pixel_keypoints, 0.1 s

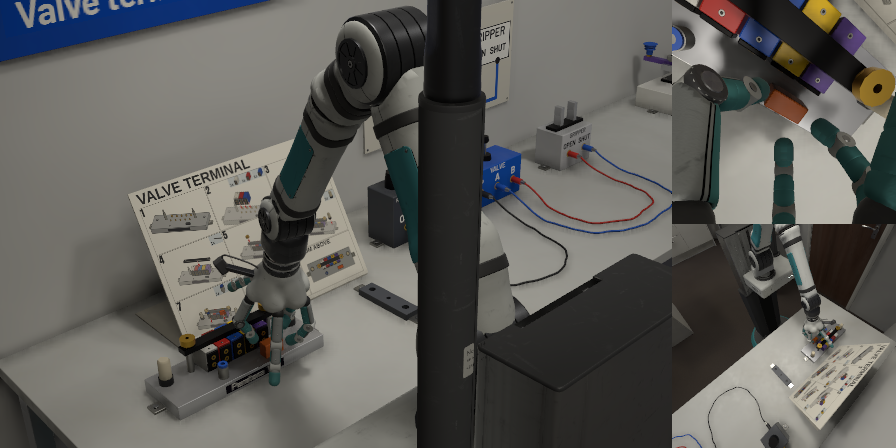R -107 182 1569, -13 78 62, 92 -14 37, 47, tips 0 -32 146, 111 -36 130, 19 26 147, -18 25 146, -111 -36 131. Base. Camera 935, -3 -89 -45

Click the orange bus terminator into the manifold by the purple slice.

R449544484419632484464619487t500493500i501500499m504506500r496506500l498500498 B500500500
